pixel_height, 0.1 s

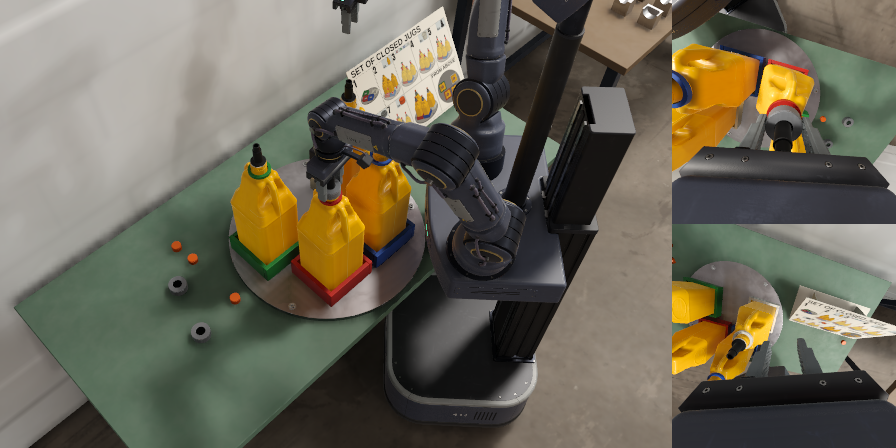R 32 1129 1420, 0 100 0, 40 0 92, 37. L -17 1256 1001, 0 100 0, -58 0 -81, 49. Base. Camera 1620, 0 81 58, 100 0 0

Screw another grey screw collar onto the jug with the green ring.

R349022491 L329187364500502500517 B500500500
